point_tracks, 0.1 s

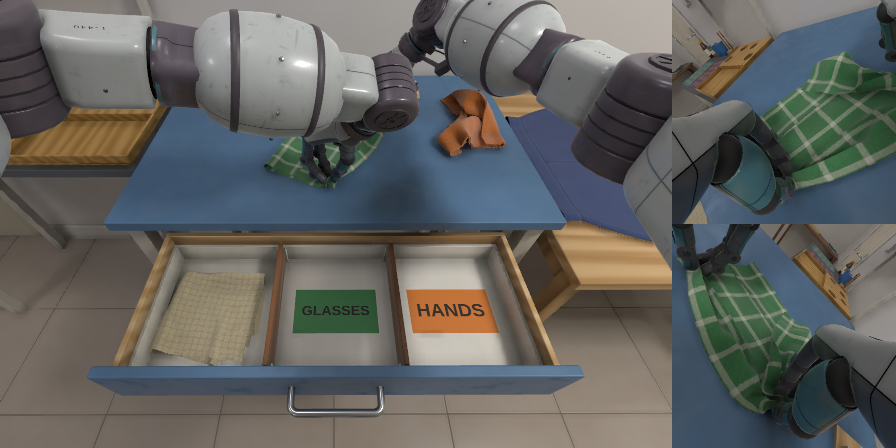R 92 -276 836, 0 50 87, -100 1 -1, 3, tips 21 47 152, 30 70 153, 6 72 154. L -12 -106 697, 0 64 77, 85 40 -34, 0, tips 22 -49 151, 30 -69 153, 6 -69 153. Base. Head 0 50. Camera 599, 0 -64 -77
0: (376.2, 72.1, 0.732)
1: (375.6, 114.3, 0.836)
2: (366.5, 114.4, 0.836)
3: (0.021, 0.047, 0.152)
4: (0.030, 0.070, 0.153)
5: (0.006, 0.072, 0.154)
10: (328.4, 123.6, 0.605)
11: (333.4, 174.7, 0.694)
12: (325.5, 171.4, 0.700)
13: (0.022, -0.049, 0.151)
14: (0.030, -0.069, 0.153)
15: (0.006, -0.069, 0.153)
base: (0.000, 0.000, 0.000)
head: (-0.001, 0.874)

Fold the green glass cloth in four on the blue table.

0: (376.0, 74.0, 0.736)
1: (375.0, 115.8, 0.840)
2: (367.2, 115.9, 0.840)
3: (0.023, 0.060, 0.148)
4: (0.030, 0.062, 0.150)
5: (0.006, 0.068, 0.152)
10: (328.3, 125.4, 0.609)
11: (333.3, 176.2, 0.697)
12: (325.4, 172.9, 0.704)
13: (0.023, -0.060, 0.148)
14: (0.030, -0.062, 0.151)
15: (0.006, -0.066, 0.152)
head: (-0.001, 0.873)
